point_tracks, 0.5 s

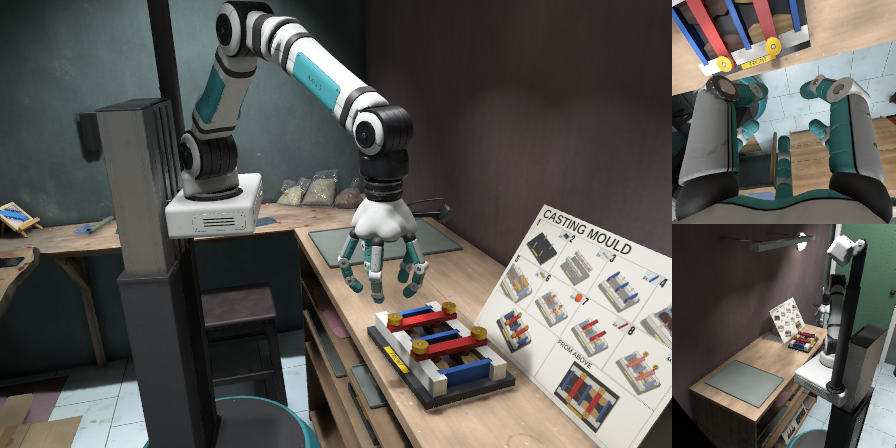R 80 98 828, 3 95 32, -79 23 -57, 69, tips 0 -43 146, 41 -13 147, 25 34 146, -25 35 146, -41 -13 146. Base. Camera 584, -3 -94 -33
0: (382.8, 213.6, 0.789)
1: (402.1, 274.5, 0.853)
2: (362.7, 290.2, 0.802)
3: (0.000, -0.043, 0.146)
4: (0.041, -0.013, 0.147)
5: (0.025, 0.034, 0.146)
6: (-0.025, 0.035, 0.146)
7: (-0.041, -0.013, 0.146)
base: (0.000, 0.000, 0.000)

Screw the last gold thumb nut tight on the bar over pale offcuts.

done
